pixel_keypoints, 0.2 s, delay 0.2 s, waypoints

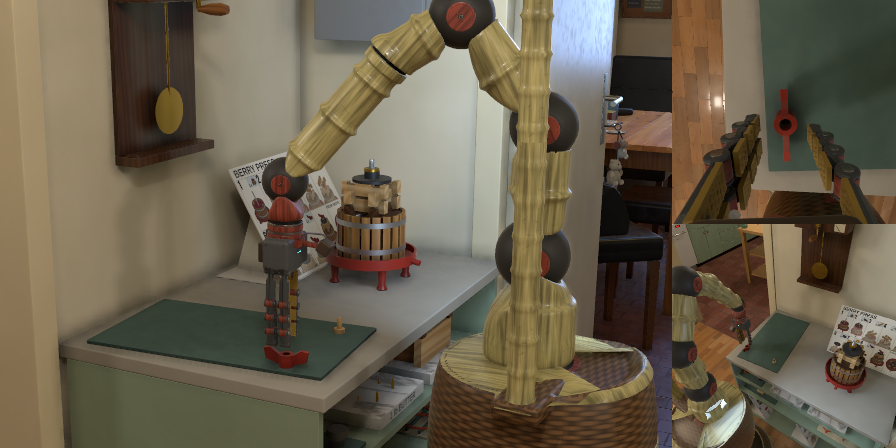R -92 193 1902, -1 97 24, 36 -22 91, 48. Base. Camera 715, 0 -97 -24

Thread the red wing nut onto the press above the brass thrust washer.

R450588505446685515452678496 B500500500
